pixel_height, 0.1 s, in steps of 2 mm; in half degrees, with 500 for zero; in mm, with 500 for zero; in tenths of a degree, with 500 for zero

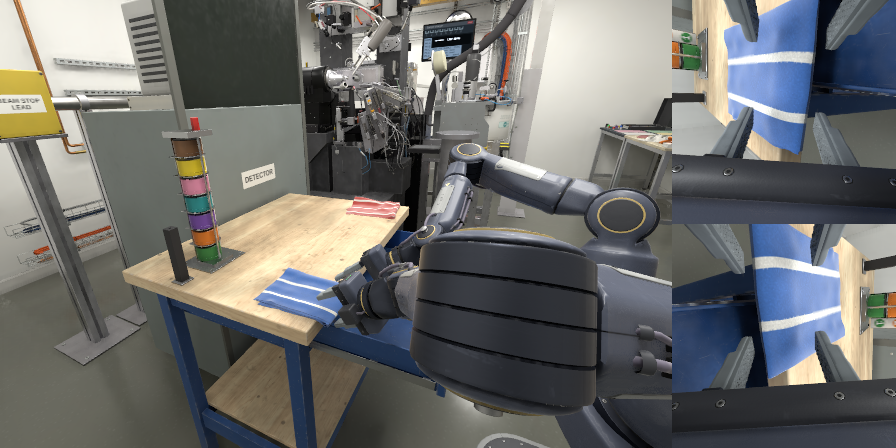R 16 414 621, -82 56 14, -51 -82 26, 60. L -22 413 546, -60 56 57, 52 82 -25, 60. Base. Camera 1247, -1 37 93, 100 3 0

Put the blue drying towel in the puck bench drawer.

R346288417500500500500 L329307417500500500500 B500500500
